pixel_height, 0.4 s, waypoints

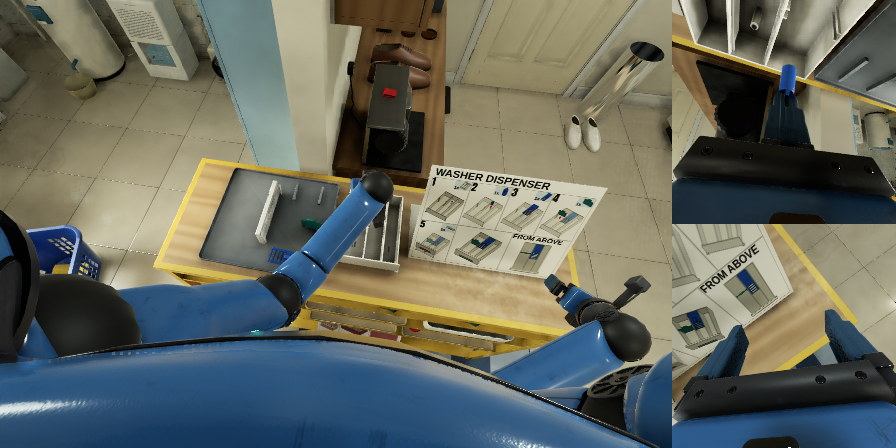R 542 717 185, 36 78 51, 81 2 -59, 94. L 84 768 509, -2 83 56, -100 0 -3, 3. Base. Head 9 63. Camera 907, 0 89 45, 100 0 0

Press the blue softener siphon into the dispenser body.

R572293190 L381193118500522499497 B500500500 E500500
